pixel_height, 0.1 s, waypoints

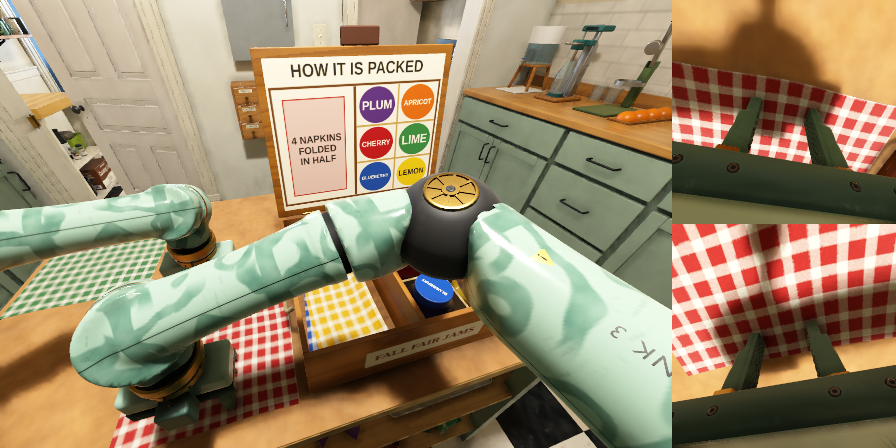R -179 424 125, 0 100 1, 96 0 27, 45. L -233 424 308, 0 100 1, 96 0 28, 47. Base. Head 0 38. Camera 437, 0 62 79, 100 0 0

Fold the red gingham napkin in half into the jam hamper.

R208404011500500501501 L217297010500500500497 B500501500 E501500
